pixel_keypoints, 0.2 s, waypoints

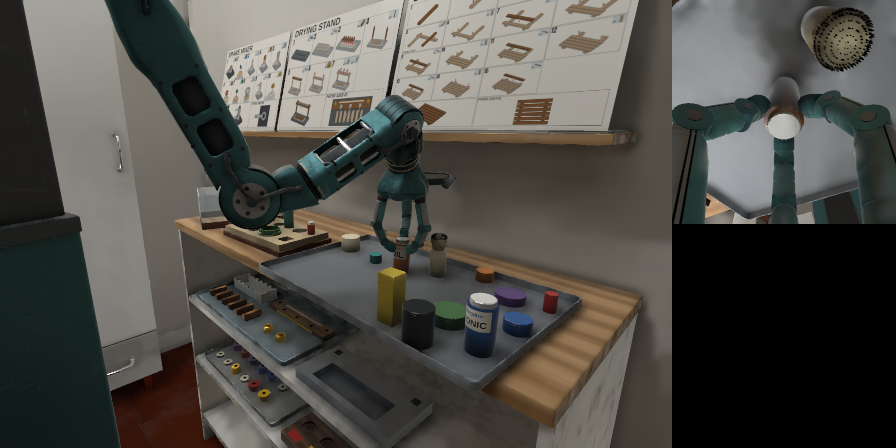R 127 39 734, 1 97 26, -34 24 -91, 24, tips 0 -22 151, 19 11 152, -16 9 151. Camera 287, -1 -97 -25

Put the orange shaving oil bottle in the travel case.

R536390542536477532535482550t500521489i473484482m527485482
